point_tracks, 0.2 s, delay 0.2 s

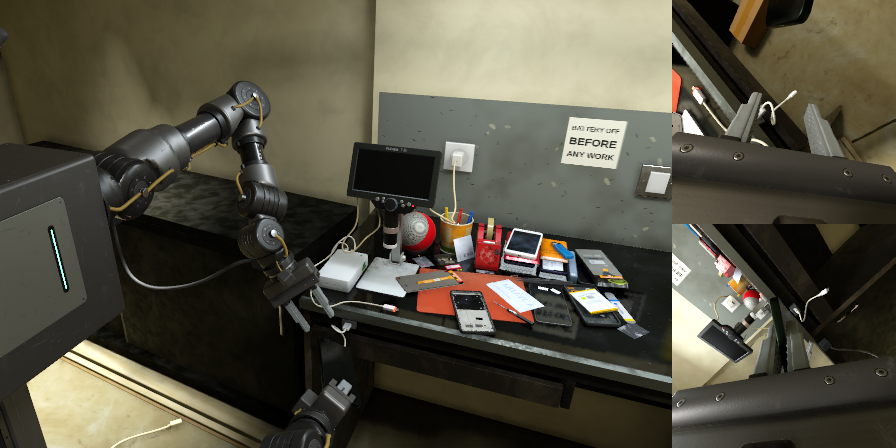R 10 293 897, 34 -14 93, -52 80 31, 8. L -40 200 1084, 54 82 21, -84 52 13, 50. Camera 1400, 0 -91 -42
0: (315.0, 425.0, 0.785)
1: (344.7, 384.4, 0.893)
2: (336.4, 395.6, 0.901)
10: (284.4, 272.2, 1.058)
11: (302.2, 325.6, 1.088)
12: (330.1, 309.0, 1.079)

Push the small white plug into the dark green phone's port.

0: (325.7, 420.0, 0.783)
1: (348.0, 388.3, 0.897)
2: (339.6, 394.9, 0.901)
10: (272.7, 293.2, 1.061)
11: (296.2, 336.1, 1.117)
12: (320.0, 323.9, 1.094)
